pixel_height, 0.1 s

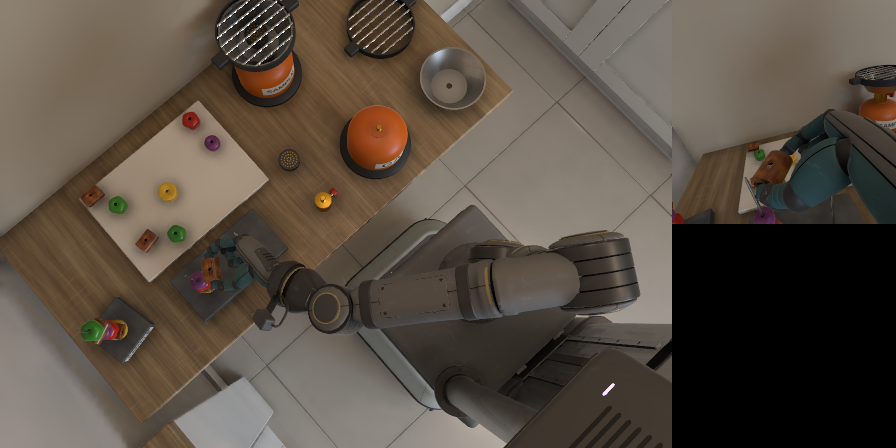R -180 875 76, -81 55 -20, -24 0 97, 20, tips 13 16 104, 13 58 106, 5 38 52. Base. Camera 1084, 0 99 16, 100 0 0

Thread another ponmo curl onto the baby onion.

R207267209500500500485t501511498i501489498m500500501 B500500500
